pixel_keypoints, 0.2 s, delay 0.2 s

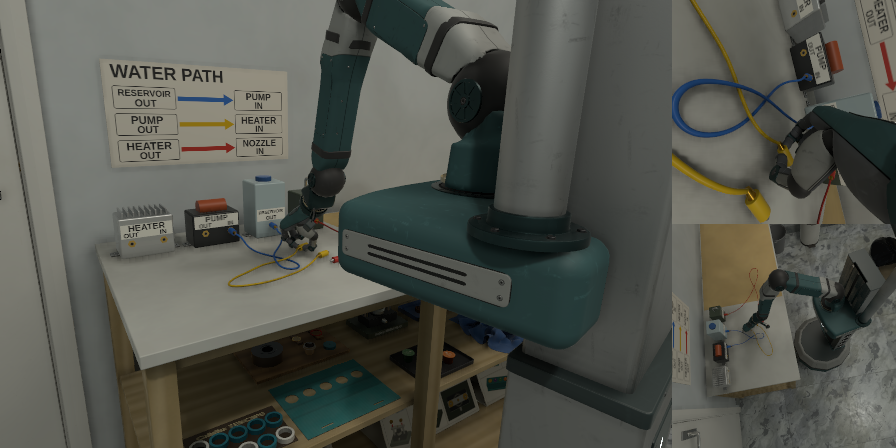R -82 65 1069, 20 81 56, -85 -15 51, 2, tips 18 34 106, 18 58 107, 7 45 63. Base. Camera 338, 2 -97 -25

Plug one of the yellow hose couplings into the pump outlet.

R454464495469525497464523493t501504498i501495498m500500500 B500500500
